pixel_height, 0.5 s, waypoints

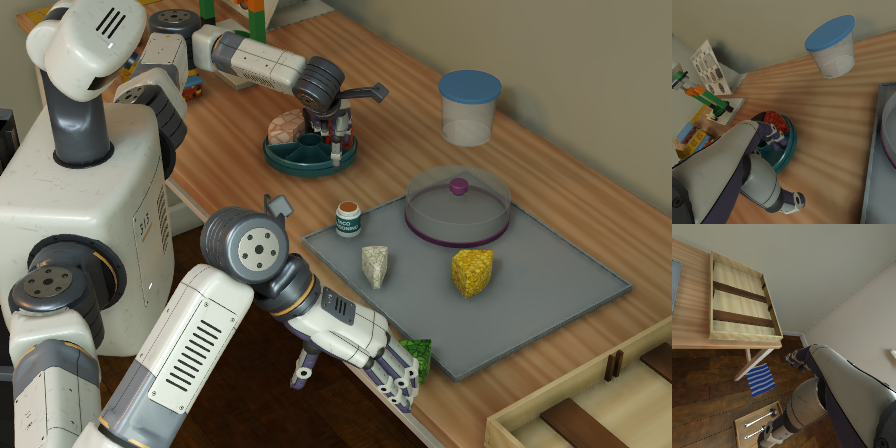R 11 822 825, 0 100 0, 100 0 -10, 96, tips 15 -12 123, 21 106 124, 4 106 125, -13 107 122, -28 104 102. L -1 1057 1673, 4 100 0, -12 1 -99, 72, tips 15 -4 125, 23 -90 125, 6 -90 125, -10 -40 66, -22 -39 59. Base. Camera 1156, 0 59 81, 100 1 0

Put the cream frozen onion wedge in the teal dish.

R351382334500500500500 L365208098500487520501t500500500i500500500r500500500l500500500 B500500500
